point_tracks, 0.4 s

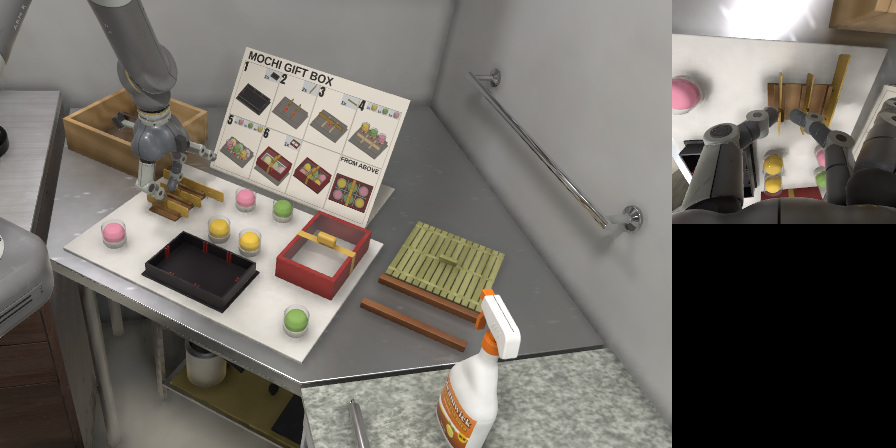R -361 -78 1278, -8 71 69, 45 -60 67, 14, tips 0 -20 176, 30 124 157, 0 17 178, -30 125 157. Camera 845, 12 -78 -62
0: (157.8, 140.2, 1.195)
1: (159.8, 190.6, 1.267)
2: (169.9, 181.6, 1.290)
3: (0.000, -0.020, 0.176)
4: (0.030, 0.124, 0.157)
5: (0.000, 0.017, 0.178)
6: (-0.030, 0.125, 0.157)

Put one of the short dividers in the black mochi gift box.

0: (159.1, 147.7, 1.201)
1: (161.0, 197.4, 1.273)
2: (171.1, 188.4, 1.295)
4: (0.030, 0.125, 0.157)
6: (-0.030, 0.125, 0.158)
